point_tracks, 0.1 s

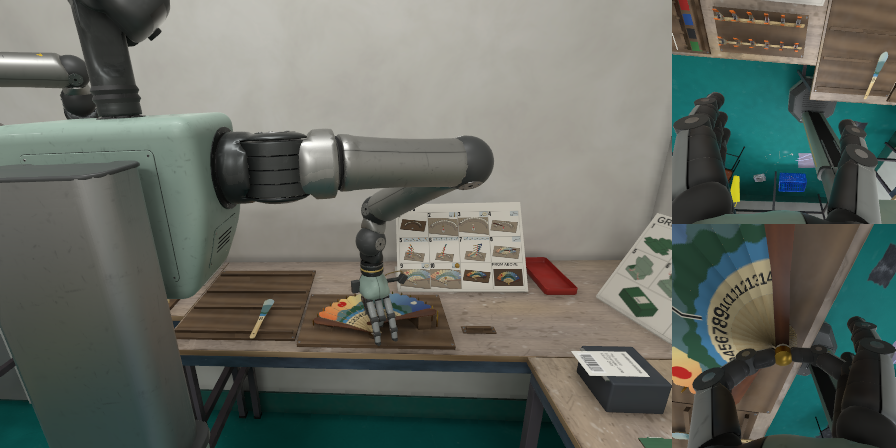R 103 265 998, 7 96 29, 30 26 -92, 12, tips 0 -16 127, 23 78 145, 0 13 129, -23 77 145. L -647 -97 1021, 5 94 32, 99 -2 -11, 126, tips 0 76 145, 23 -74 147, 0 -74 147, -23 -74 147. Base. Camera 632, -5 -94 -33
0: (371.5, 280.6, 0.963)
1: (370.8, 318.2, 1.012)
2: (375.4, 324.0, 0.983)
3: (0.000, -0.016, 0.127)
4: (0.023, 0.078, 0.145)
5: (0.000, 0.013, 0.129)
6: (-0.023, 0.077, 0.145)
10: (89.6, 143.9, 0.982)
11: (125.9, 187.1, 1.014)
12: (77.0, 188.6, 1.029)
13: (0.000, 0.076, 0.145)
14: (0.023, -0.074, 0.147)
15: (0.000, -0.074, 0.147)
16: (-0.023, -0.074, 0.147)
base: (0.000, 0.000, 0.000)

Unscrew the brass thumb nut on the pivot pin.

0: (370.7, 280.7, 0.963)
1: (370.7, 319.7, 1.005)
2: (376.5, 322.1, 0.991)
3: (0.000, -0.001, 0.118)
4: (0.023, 0.077, 0.145)
5: (0.000, -0.011, 0.114)
10: (89.6, 143.9, 0.982)
11: (125.8, 187.1, 1.013)
12: (77.0, 188.6, 1.029)
